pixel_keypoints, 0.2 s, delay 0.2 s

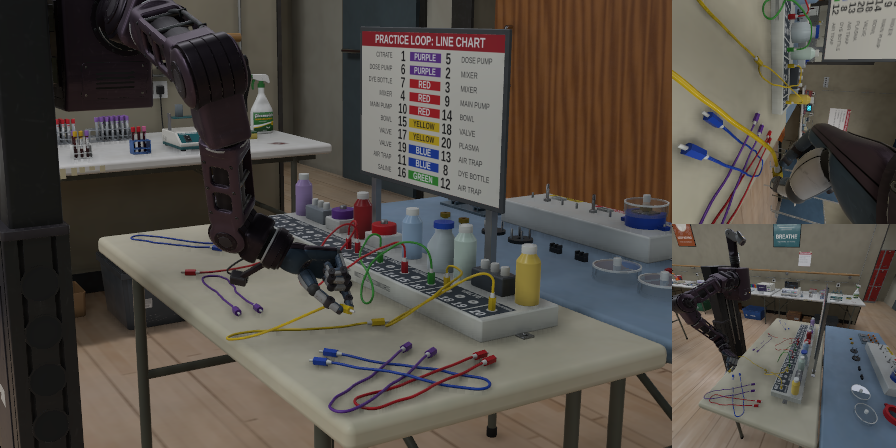R 10 122 1362, 53 76 -38, 77 -23 60, 2, tips 11 29 104, 13 49 105, 6 38 52, -9 36 47, -18 35 43. Base. Camera 526, 0 -97 -22

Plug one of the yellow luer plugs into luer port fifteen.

R466522504503614505511610503t502508498i501493497m500500501r500500500l500500500 B500500500
